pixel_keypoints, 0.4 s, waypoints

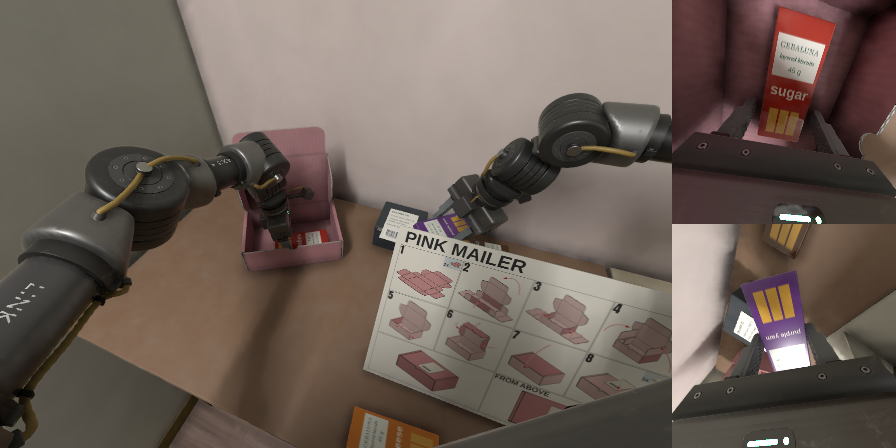R 251 7 631, -29 49 83, 37 85 -37, 57. L -126 47 755, 14 67 73, 17 70 -69, 75. Base. Camera 594, 0 -70 -72

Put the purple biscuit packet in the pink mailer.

R600432477563465480578504479 L426404341454481363440448368 B500500500
